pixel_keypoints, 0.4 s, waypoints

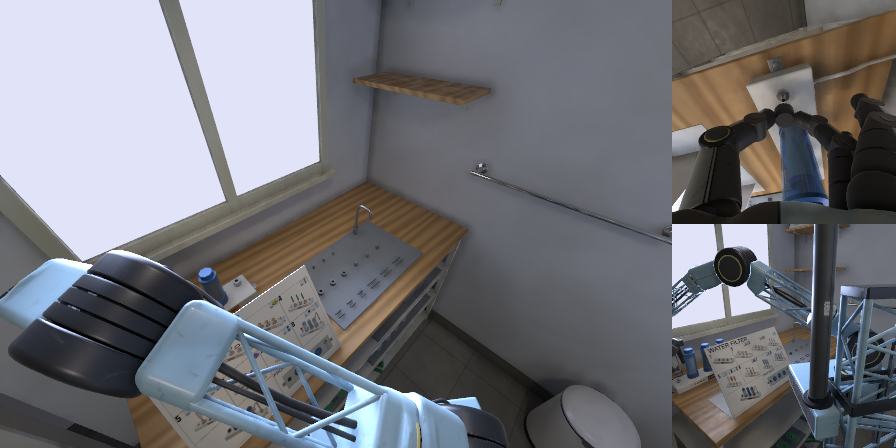R -582 334 721, 9 69 72, -45 -62 65, 22, tips 0 -23 175, 30 95 176, 0 22 177, -30 95 176. Base. Camera 1637, 0 -77 -64

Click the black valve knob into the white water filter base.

R260656506292686512293673499t500536481i500500500m500446465r500499500 B500500500
